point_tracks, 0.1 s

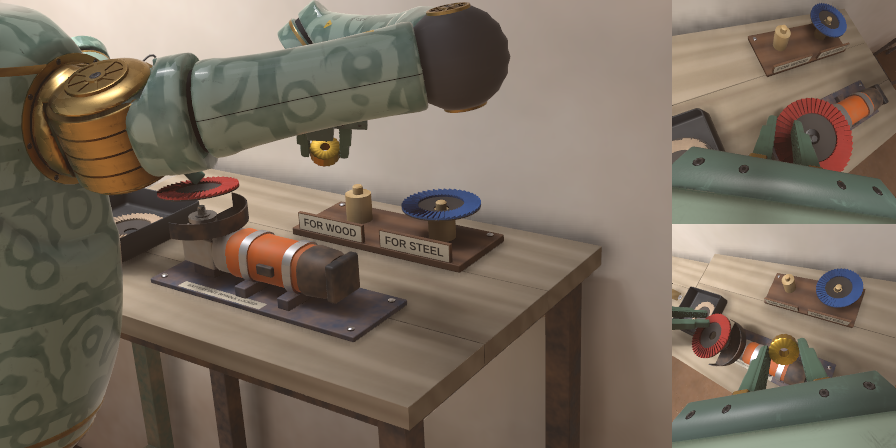R -14 -99 1397, 3 49 87, 100 4 -5, 39. L -205 -75 1569, 67 65 35, 24 25 -94, 22. Base. Camera 645, -7 -92 -38
0: (320.4, 89.0, 1.293)
1: (301.1, 144.6, 1.399)
2: (346.9, 146.3, 1.396)
10: (130.4, 113.4, 1.527)
11: (193.9, 174.0, 1.549)
12: (190.3, 168.0, 1.589)
base: (0.000, 0.000, 0.000)

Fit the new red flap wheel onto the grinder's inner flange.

0: (320.4, 88.9, 1.293)
1: (305.0, 144.6, 1.398)
2: (343.0, 146.0, 1.396)
10: (131.6, 121.2, 1.524)
11: (194.3, 180.3, 1.556)
12: (192.6, 177.3, 1.575)
